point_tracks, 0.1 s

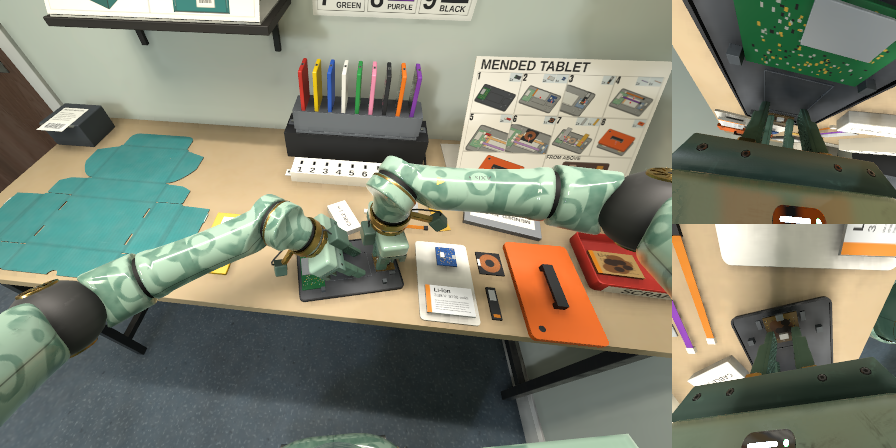R 91 71 602, -1 62 79, 14 78 -61, 22. L 41 78 598, 66 39 65, -14 -78 61, 40. Base. Head -4 52. Camera 536, 0 -62 -78
0: (387.1, 221.3, 0.508)
1: (376.3, 248.8, 0.615)
2: (381.1, 266.0, 0.590)
10: (314.0, 240.5, 0.521)
11: (352.4, 248.9, 0.616)
12: (357.6, 273.8, 0.580)
base: (0.000, 0.000, 0.000)
head: (-0.074, 0.899)

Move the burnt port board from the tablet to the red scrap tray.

0: (386.9, 221.6, 0.510)
1: (376.3, 249.0, 0.617)
2: (381.0, 266.2, 0.592)
10: (315.1, 243.6, 0.529)
11: (352.1, 251.8, 0.625)
12: (357.3, 276.4, 0.589)
head: (-0.073, 0.900)
